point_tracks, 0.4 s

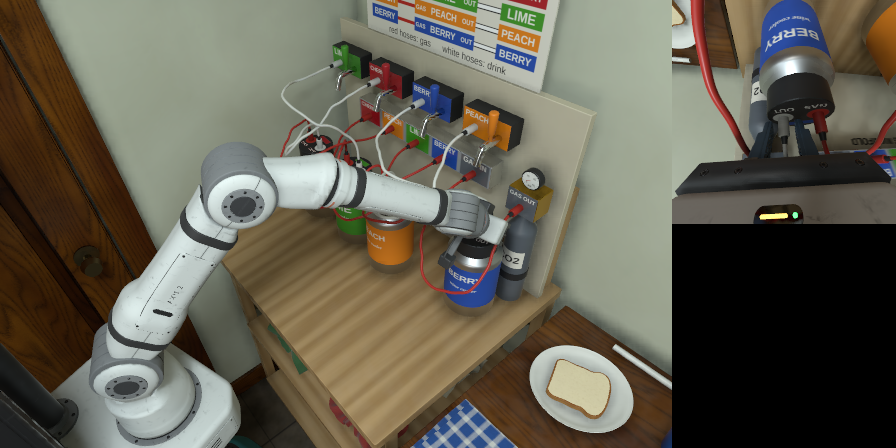R 318 11 1014, 51 14 85, -77 -37 52, 30. Base. Camera 966, -9 -73 -67
0: (471.9, 220.3, 0.912)
1: (498.9, 233.0, 1.000)
2: (476.4, 223.9, 1.027)
base: (0.000, 0.000, 0.000)

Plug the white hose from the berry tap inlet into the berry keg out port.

0: (475.0, 191.0, 0.860)
1: (503.2, 207.2, 0.949)
2: (479.4, 198.2, 0.975)
